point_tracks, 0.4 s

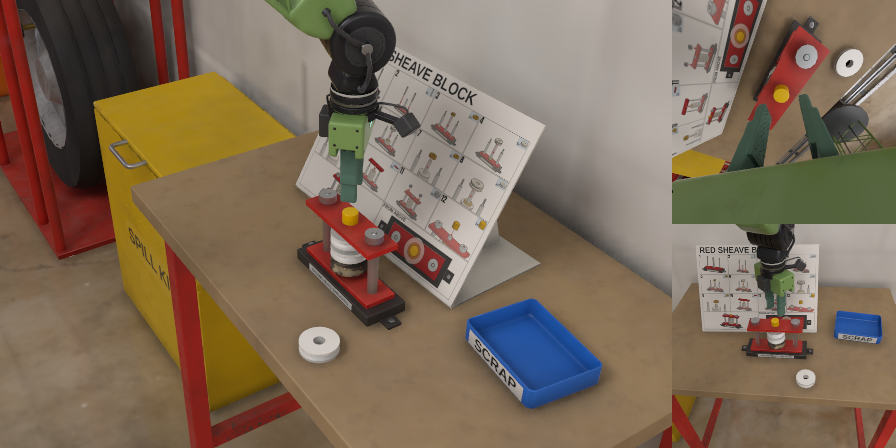R 22 -47 1272, -1 82 57, -19 56 -81, 38. Base. Camera 857, 1 -82 -57
0: (352.2, 116.3, 1.203)
1: (354.0, 180.1, 1.295)
2: (347.0, 201.4, 1.248)
base: (0.000, 0.000, 0.000)

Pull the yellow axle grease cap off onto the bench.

0: (351.3, 126.4, 1.215)
1: (353.0, 188.9, 1.307)
2: (346.1, 210.3, 1.260)
